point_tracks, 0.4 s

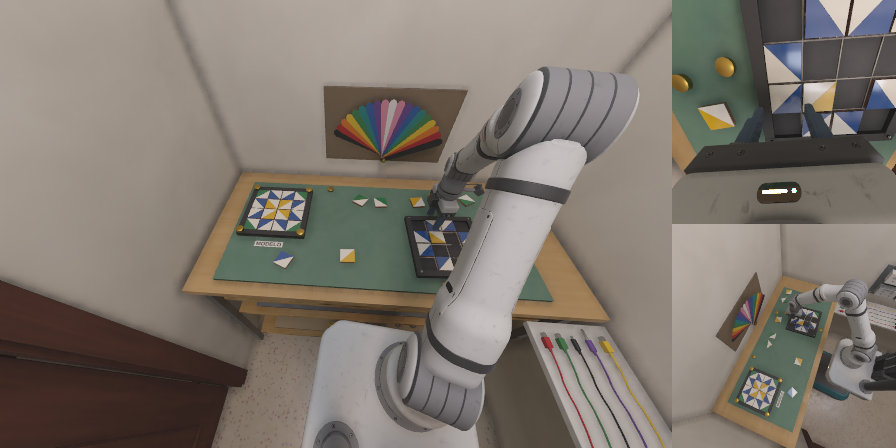R 345 -18 793, 0 62 78, 0 78 -62, 58. Base. Camera 672, 0 -62 -78
0: (445.6, 193.4, 0.700)
1: (429.6, 209.8, 0.818)
2: (435.6, 226.7, 0.769)
base: (0.000, 0.000, 0.000)

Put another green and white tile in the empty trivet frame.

0: (420.1, 181.8, 0.717)
1: (405.3, 199.7, 0.834)
2: (415.6, 215.0, 0.787)
